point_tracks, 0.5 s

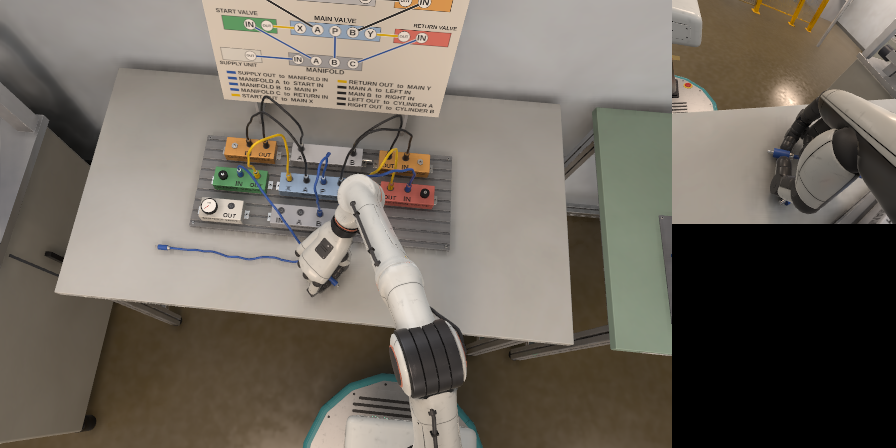R -13 142 1253, 8 40 91, -76 62 -21, 0, tips 24 53 153, 27 80 156, 9 62 94, -14 58 84, -30 58 76. Base. Camera 1230, 0 -32 -95
0: (325.3, 263.5, 1.143)
1: (332.7, 276.3, 1.255)
2: (326.7, 281.3, 1.251)
3: (0.024, 0.053, 0.153)
4: (0.027, 0.080, 0.156)
5: (0.009, 0.062, 0.094)
6: (-0.014, 0.058, 0.084)
7: (-0.030, 0.058, 0.076)
base: (0.000, 0.000, 0.000)

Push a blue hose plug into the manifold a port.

0: (323.9, 258.5, 1.111)
1: (331.7, 270.5, 1.225)
2: (325.2, 275.2, 1.221)
3: (0.027, 0.073, 0.143)
4: (0.030, 0.059, 0.144)
5: (0.009, 0.064, 0.090)
6: (-0.015, 0.060, 0.080)
7: (-0.031, 0.059, 0.072)
